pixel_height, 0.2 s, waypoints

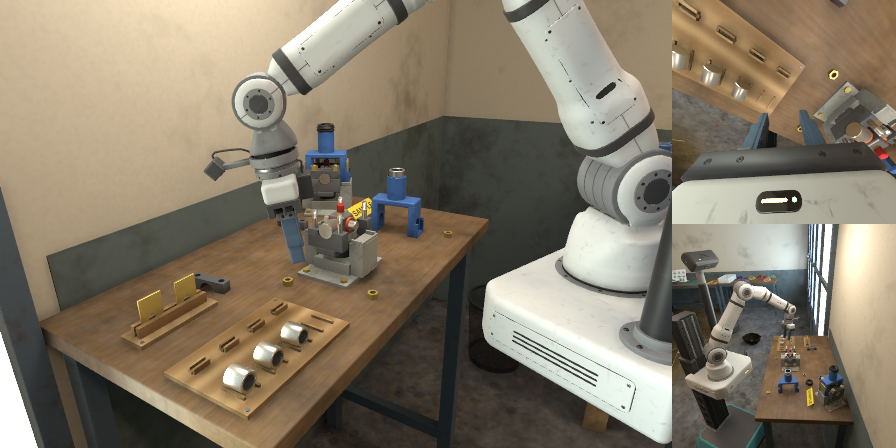R -66 287 654, 17 98 3, -10 -1 99, 44. Base. Camera 407, -1 36 93, 100 2 0

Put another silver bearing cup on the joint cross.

R285269104499550500500 B500500500
